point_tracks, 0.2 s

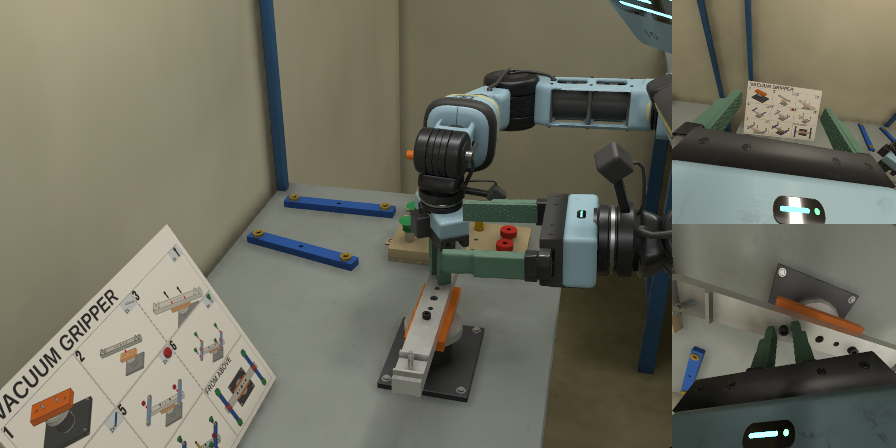R 167 77 1276, 5 87 48, 26 46 -85, 22. L 126 10 773, -95 -3 31, 30 -39 87, 110. Base. Camera 825, -5 -87 -48
0: (440.4, 204.4, 1.218)
1: (434.6, 264.3, 1.294)
2: (444.2, 277.6, 1.258)
10: (595.3, 238.0, 0.735)
11: (474.6, 208.4, 0.829)
12: (453.6, 262.6, 0.716)
base: (0.000, 0.000, 0.000)

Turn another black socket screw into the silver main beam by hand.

0: (440.4, 204.6, 1.218)
1: (429.5, 266.2, 1.290)
2: (449.3, 276.0, 1.262)
